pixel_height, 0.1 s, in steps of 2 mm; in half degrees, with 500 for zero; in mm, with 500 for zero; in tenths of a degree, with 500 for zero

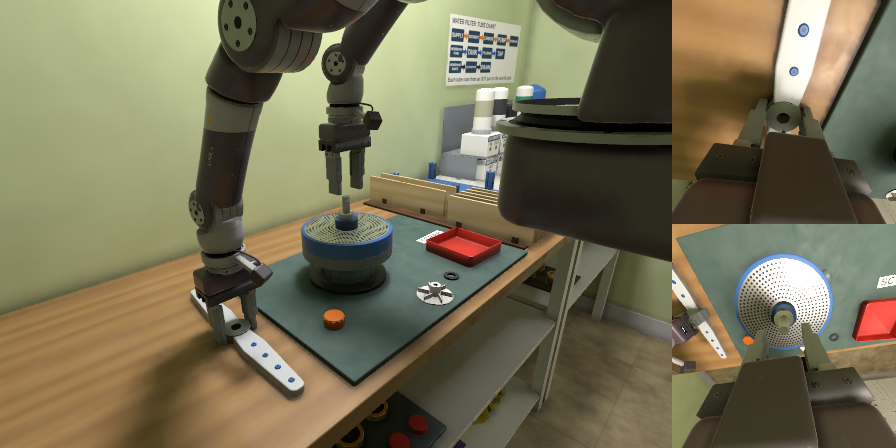R 14 190 712, 0 100 0, 74 0 67, 49. L -187 391 529, 1 100 0, 74 0 67, 47. Base. Camera 1266, -1 36 93, 100 3 0

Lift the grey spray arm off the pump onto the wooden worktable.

R345194528 L235328436500500500490 B500500500
